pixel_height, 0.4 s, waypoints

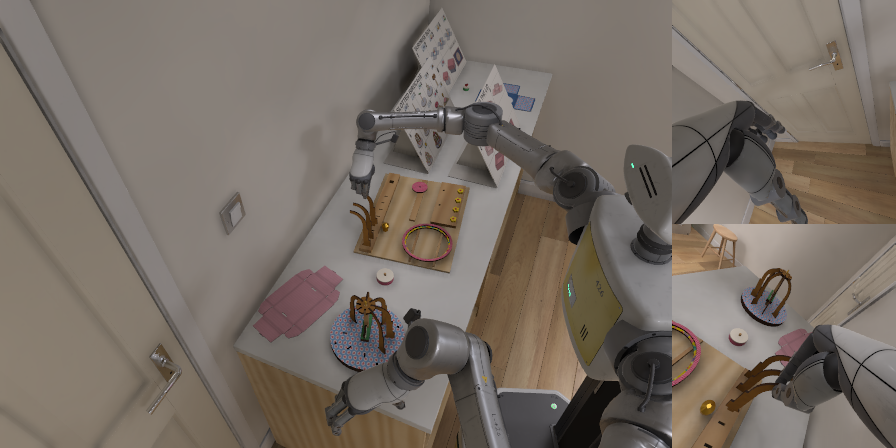R 15 1113 1183, -2 100 0, -32 0 -95, 0, tips 17 43 134, 18 57 135, 7 49 68, -11 47 60. L -7 895 378, 0 100 0, 98 0 22, 104, tips 9 10 133, 25 -112 135, 6 -113 135, -11 -113 131. Base. Camera 1310, -5 73 69, 100 7 0

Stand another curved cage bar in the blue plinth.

R361158354500504500500t503526488i505474487m500500500r500500500 L366407414500500500500 B500500500
